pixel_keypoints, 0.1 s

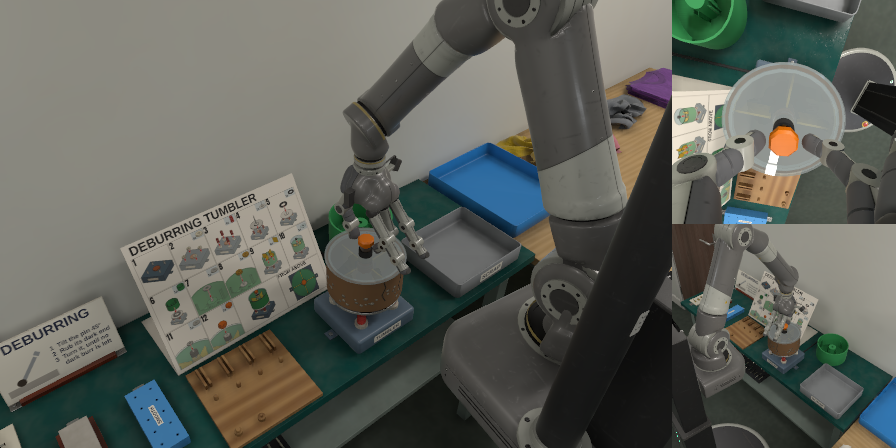R 63 28 1165, 0 77 64, 74 43 -52, 41, tips 0 -33 176, 30 122 159, 0 31 178, -30 121 160. Base. Camera 1812, -1 -77 -64

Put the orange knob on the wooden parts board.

R531449500520511498538526502t500504500i500502498m500496500r500503497 B500500500
